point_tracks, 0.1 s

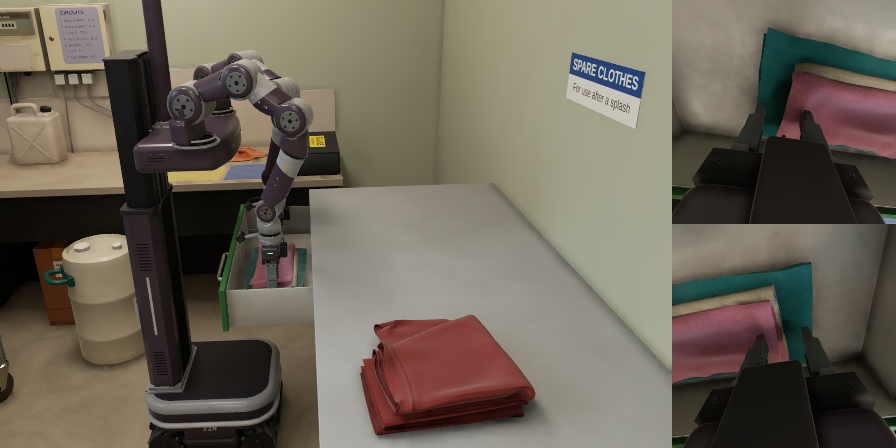R -185 164 1755, 1 92 39, 4 39 -92, 50. L -196 55 1993, 1 92 39, 5 39 -92, 50. Base. Camera 1534, -2 -92 -38
0: (269.9, 241.5, 1.708)
1: (272.8, 273.1, 1.787)
2: (271.4, 284.3, 1.722)
10: (274.6, 206.1, 1.946)
11: (275.9, 244.0, 1.960)
12: (276.8, 235.3, 2.025)
base: (0.000, 0.000, 0.000)

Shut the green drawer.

0: (269.4, 239.3, 1.693)
1: (272.3, 271.4, 1.771)
2: (270.9, 282.6, 1.707)
10: (274.5, 201.3, 1.952)
11: (275.8, 239.1, 1.966)
12: (276.8, 230.6, 2.031)
